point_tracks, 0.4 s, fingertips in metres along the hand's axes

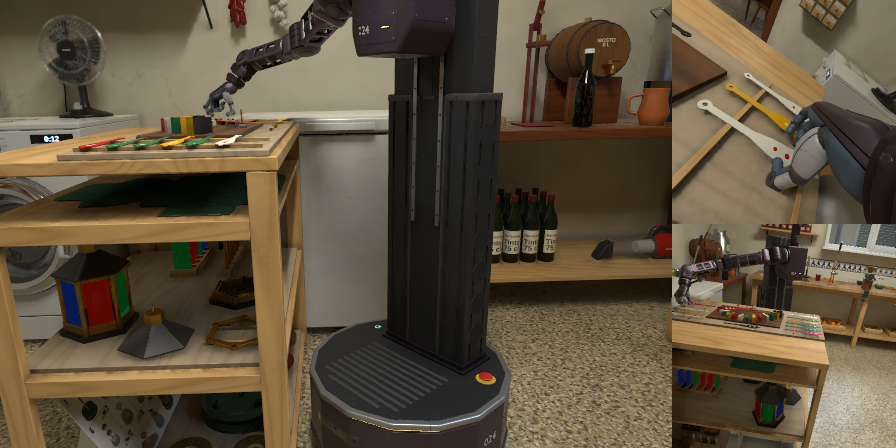R -380 -350 1595, 3 100 10, -100 3 -2, 23, tips 13 14 91, 13 64 92, 5 36 62, -8 34 55, -18 33 50. Base. Camera 944, -2 -96 -27
0: (217.3, 78.7, 1.583)
1: (225.8, 116.0, 1.595)
2: (212.5, 116.4, 1.594)
3 thumb: (0.013, 0.014, 0.091)
4 index: (0.013, 0.064, 0.092)
5 middle: (0.005, 0.036, 0.062)
6 ring: (-0.008, 0.034, 0.055)
7 little: (-0.018, 0.033, 0.050)
base: (0.000, 0.000, 0.000)

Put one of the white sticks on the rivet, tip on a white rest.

0: (217.6, 84.1, 1.588)
1: (224.8, 121.3, 1.600)
2: (214.1, 121.6, 1.599)
3 thumb: (0.014, 0.019, 0.091)
4 index: (0.015, 0.055, 0.092)
7 little: (-0.018, 0.033, 0.049)
